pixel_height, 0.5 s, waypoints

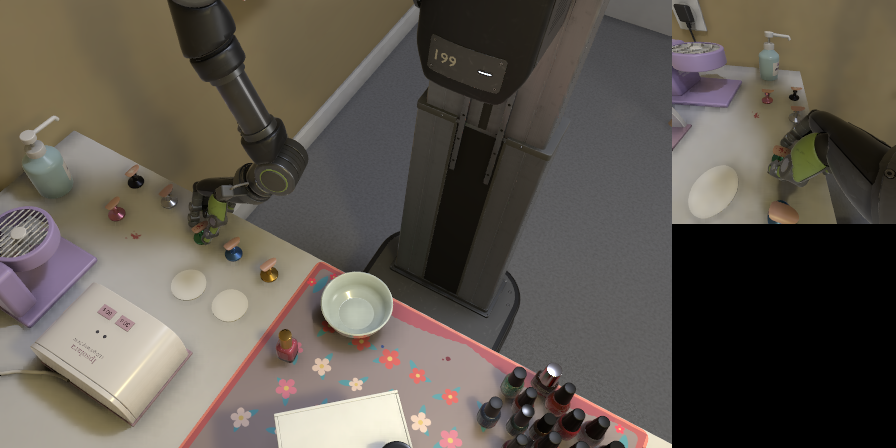R -228 848 606, -38 82 -42, -62 11 78, 18, tips 17 27 114, 18 72 113, 7 50 71, -12 46 63, -26 44 58. Camera 876, 0 81 59, 100 0 0

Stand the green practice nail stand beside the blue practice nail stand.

R197203086500500500501t500500500i499502500m500500499r500500500l500500500
